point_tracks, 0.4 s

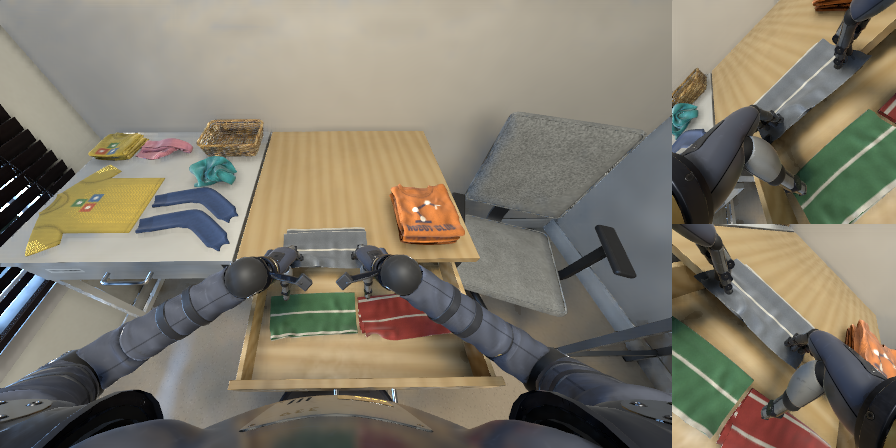R 69 139 640, -7 63 77, -22 -76 61, 96, tips 15 -12 123, 21 106 124, 4 106 126, -12 107 121, -28 105 102. L -117 142 638, 6 63 77, -19 77 -61, 96, tips 15 12 123, 21 -105 124, 4 -106 126, -12 -107 122, -28 -105 102. Base. Head 0 52. Camera 1407, 0 -62 -79
0: (367.8, 249.7, 0.548)
1: (366.5, 293.4, 0.605)
2: (354.6, 255.5, 0.675)
3: (0.015, -0.012, 0.123)
4: (0.021, 0.106, 0.124)
5: (0.004, 0.106, 0.126)
6: (-0.012, 0.107, 0.121)
7: (-0.028, 0.105, 0.102)
10: (281.7, 251.2, 0.545)
11: (285.5, 295.1, 0.602)
12: (298.2, 256.7, 0.673)
13: (0.015, 0.012, 0.123)
14: (0.021, -0.105, 0.124)
15: (0.004, -0.106, 0.126)
16: (-0.012, -0.107, 0.122)
17: (-0.028, -0.105, 0.102)
base: (0.000, 0.000, 0.000)
head: (0.001, 0.909)

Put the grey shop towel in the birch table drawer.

0: (368.1, 247.9, 0.551)
1: (366.7, 291.4, 0.606)
2: (355.2, 257.1, 0.674)
3: (0.015, 0.001, 0.125)
4: (0.021, 0.095, 0.125)
5: (0.004, 0.096, 0.126)
6: (-0.012, 0.099, 0.121)
7: (-0.027, 0.100, 0.105)
10: (282.1, 249.8, 0.549)
11: (285.8, 293.6, 0.604)
12: (298.0, 258.0, 0.674)
13: (0.015, 0.000, 0.125)
14: (0.021, -0.099, 0.125)
15: (0.004, -0.098, 0.126)
16: (-0.012, -0.100, 0.122)
17: (-0.028, -0.100, 0.105)
head: (-0.001, 0.908)
